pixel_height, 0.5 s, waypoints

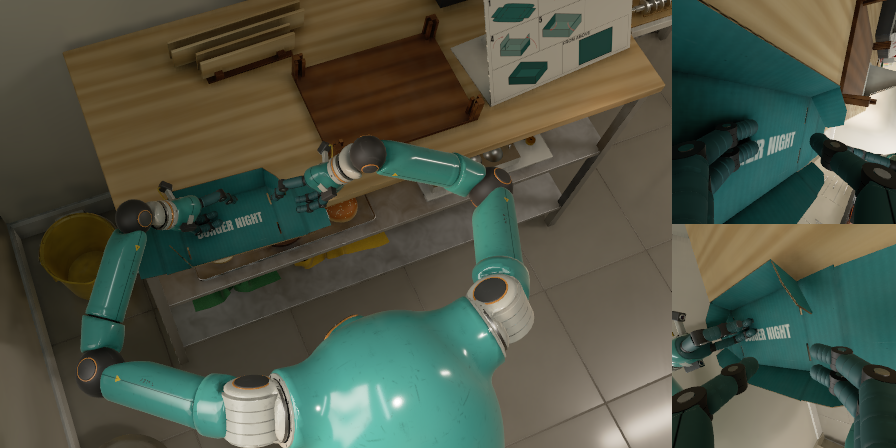R 4 1552 780, -64 77 -6, 76 64 9, 50, tips 0 -34 146, 12 33 147, -12 33 147. L -141 1602 776, 66 63 40, 55 -78 31, 49, tips 0 34 146, 12 -33 147, -12 -32 147. Base. Camera 1642, 6 90 42, 100 -7 0

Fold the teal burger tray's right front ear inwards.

R302239068499499500499t500500500i500500500m500499500 L221210033500500499509t500500500i500493501m500490500 B500500500
